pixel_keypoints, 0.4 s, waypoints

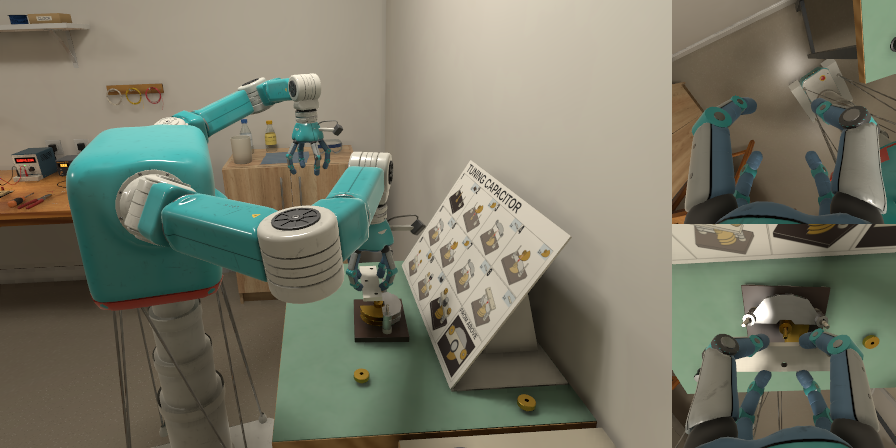R 65 106 848, 3 92 39, -71 29 -65, 46, tips 0 -30 122, 31 0 122, 0 30 122, -30 0 122. L -74 -158 1231, 4 92 38, 46 33 -83, 80, tips 0 46 123, 47 0 124, 0 -47 124, -47 0 124. Base. Camera 1376, -3 -92 -39

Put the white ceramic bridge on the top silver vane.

R534495498542573492524588504t500509497i487500496m500487496r514500496 L470350500481420497465408503t500500500i500500500m500500500r500500500 B500500500
